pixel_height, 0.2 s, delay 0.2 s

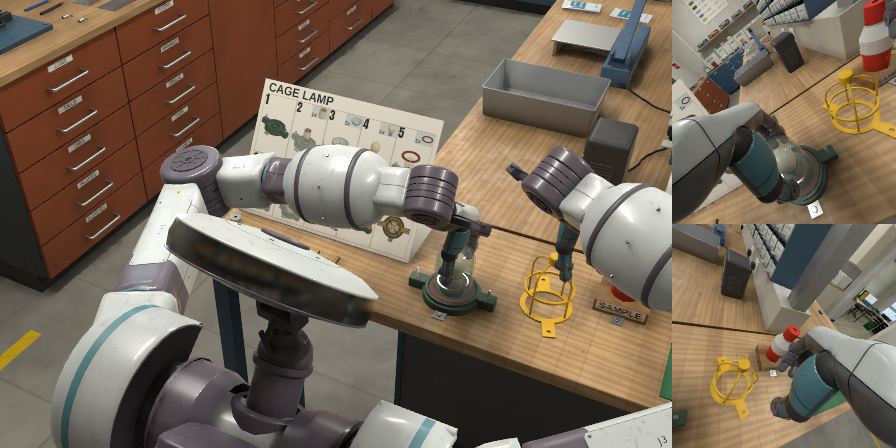R 421 852 1008, 0 100 0, 89 0 45, 46, tips 22 25 153, 34 91 155, 9 91 154. L 222 934 1116, 0 100 1, -46 1 -89, 68, tips 21 -14 153, 34 -102 155, 9 -103 154. Base. Camera 1021, 0 60 80, 100 1 0

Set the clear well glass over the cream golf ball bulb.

R573253168500499500500t500499500i500500500 L455261088500500500485t501481498i499509500m500510499 B500500500
